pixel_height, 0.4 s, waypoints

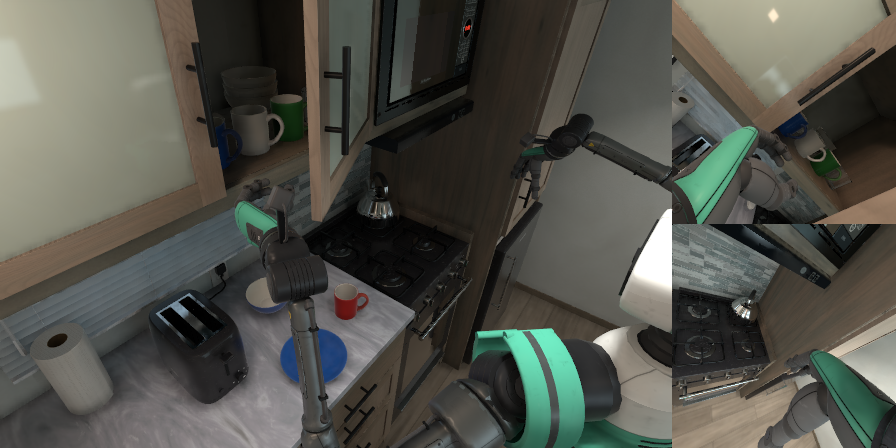R 529 514 953, 0 100 0, -8 0 100, 96, tips 15 -12 123, 21 106 124, 4 106 125, -13 107 122, -28 104 102. L -101 322 578, 25 0 97, 97 -6 -25, 26, tips 15 -27 124, 24 -67 125, 6 -67 126, -10 -40 66, -21 -39 60. Camera 983, 0 56 83, 100 0 0

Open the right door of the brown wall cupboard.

R523184469 L288187646499514500499t500501500r500500499l499500499
